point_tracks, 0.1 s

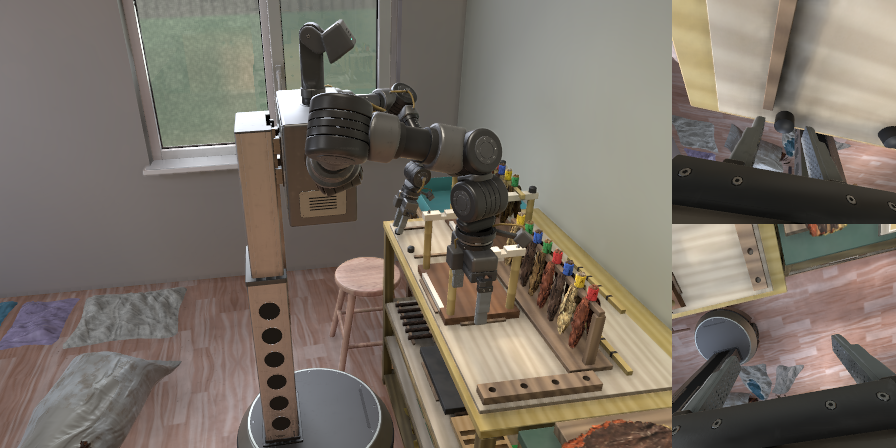R 250 141 1013, 3 89 46, 14 45 -88, 110. L 222 10 1915, -27 87 41, 14 45 -88, 45. Camera 931, -3 -89 -46
0: (473.3, 242.2, 0.958)
1: (455.9, 279.0, 1.070)
2: (480.7, 318.7, 0.956)
10: (408.0, 195.8, 1.866)
11: (399.4, 230.2, 1.886)
12: (395.0, 221.8, 1.944)

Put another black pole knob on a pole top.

0: (473.0, 242.3, 0.958)
1: (455.7, 279.1, 1.070)
2: (480.5, 318.7, 0.956)
10: (407.9, 197.9, 1.870)
11: (399.4, 232.2, 1.889)
12: (395.0, 223.8, 1.947)
